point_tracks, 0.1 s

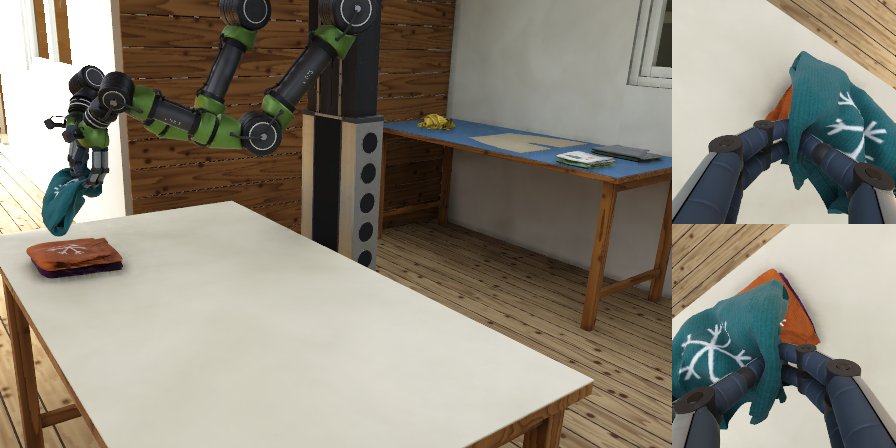R -668 -135 1620, -14 97 20, -15 -22 96, 4, tips 0 -19 144, 12 2 146, -12 1 146. L -592 -98 1511, -13 97 20, -87 -21 44, 2, tips 0 19 143, 12 0 145, -12 -1 145. Base. Camera 609, 3 -95 -30
0: (78.0, 124.0, 1.596)
1: (74.4, 171.4, 1.608)
2: (76.6, 170.1, 1.631)
3: (0.000, -0.019, 0.144)
4: (0.012, 0.002, 0.146)
5: (-0.012, 0.001, 0.146)
10: (91.1, 132.2, 1.487)
11: (85.1, 181.3, 1.516)
12: (91.6, 183.0, 1.506)
13: (0.000, 0.019, 0.143)
14: (0.012, 0.000, 0.145)
15: (-0.012, -0.001, 0.145)
base: (0.000, 0.000, 0.000)

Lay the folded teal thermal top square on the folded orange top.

0: (72.0, 131.1, 1.601)
1: (67.2, 178.0, 1.613)
2: (69.2, 176.9, 1.633)
3: (0.000, 0.002, 0.135)
4: (0.012, -0.014, 0.137)
5: (-0.012, -0.016, 0.136)
10: (84.7, 140.2, 1.492)
11: (77.6, 188.9, 1.519)
12: (83.4, 190.6, 1.510)
13: (0.000, -0.001, 0.135)
14: (0.012, 0.015, 0.136)
15: (-0.012, 0.015, 0.136)
